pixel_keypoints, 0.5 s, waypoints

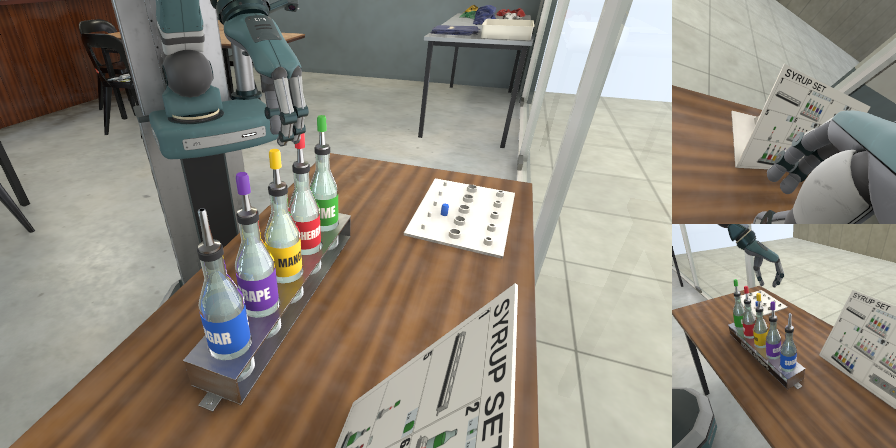R -72 -126 537, 0 85 53, 48 47 -74, 27, tips 15 26 124, 24 68 125, 6 68 126. Base. Camera 506, -1 -84 -54

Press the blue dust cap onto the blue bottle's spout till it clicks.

R537291776523392738545404759t500500500i499500500m500500500 B500500500
